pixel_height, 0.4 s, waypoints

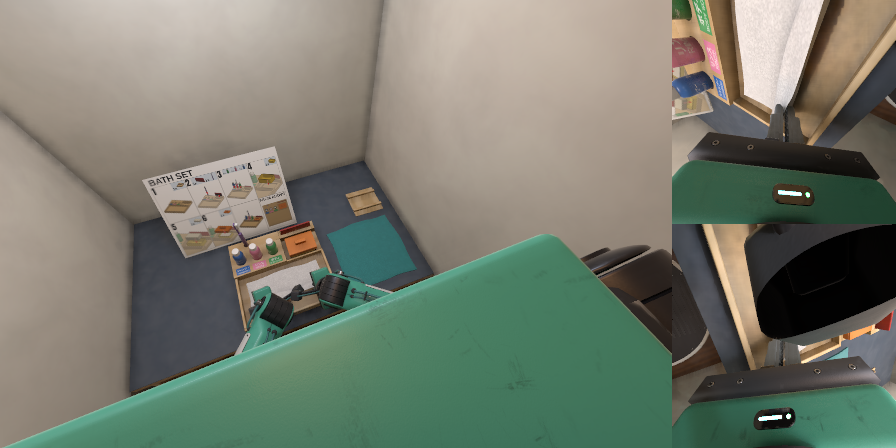R -63 844 308, -30 88 38, -33 -47 82, 4. L -234 843 246, -42 85 32, 34 47 -81, 4. Base. Head -21 57. Camera 889, 0 84 54, 100 0 0

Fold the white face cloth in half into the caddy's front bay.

R317289035501500500496 L261308034503500502496 B500500500
